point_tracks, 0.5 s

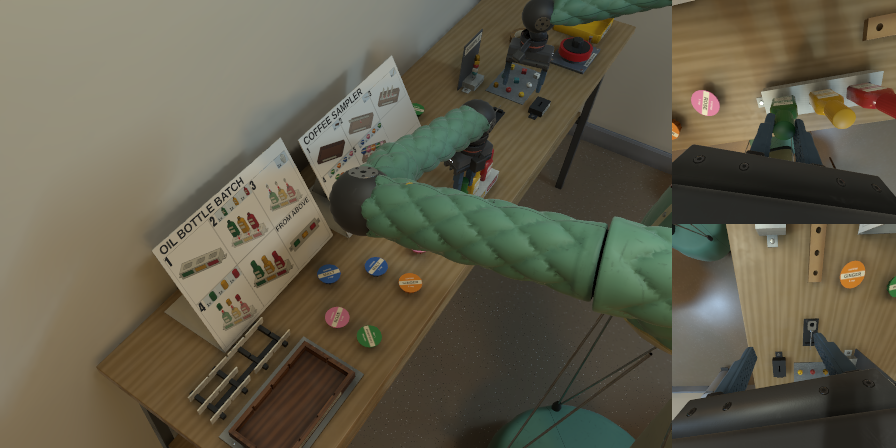R 514 -388 1752, 1 66 75, -92 -30 27, 80. L 321 -104 1607, 1 66 75, 85 -40 34, 26. Base. Camera 1270, -1 -66 -75
0: (531.1, 44.6, 1.662)
1: (539.4, 86.8, 1.739)
2: (503.3, 78.1, 1.766)
10: (469.2, 146.6, 1.516)
11: (469.1, 178.6, 1.614)
12: (454.9, 185.6, 1.599)
base: (0.000, 0.000, 0.000)

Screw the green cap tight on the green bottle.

0: (531.1, 44.7, 1.662)
1: (539.5, 86.9, 1.739)
2: (503.3, 78.2, 1.766)
10: (469.2, 146.9, 1.516)
11: (473.1, 184.5, 1.601)
12: (450.9, 180.1, 1.612)
